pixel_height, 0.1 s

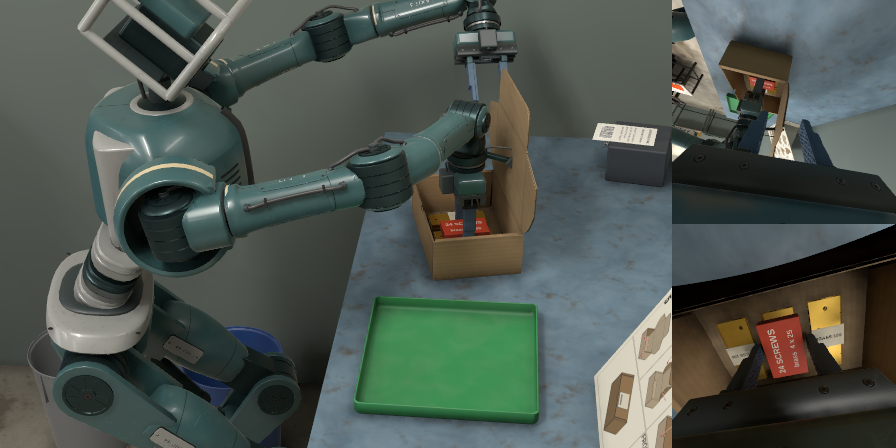R 188 1014 1702, 0 100 -1, 9 -1 -100, 60. L 249 846 1888, 3 70 -71, 100 2 7, 44. Base. Camera 1040, -2 51 86, 100 4 0

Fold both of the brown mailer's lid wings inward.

R464219042 L489095194 B500500500
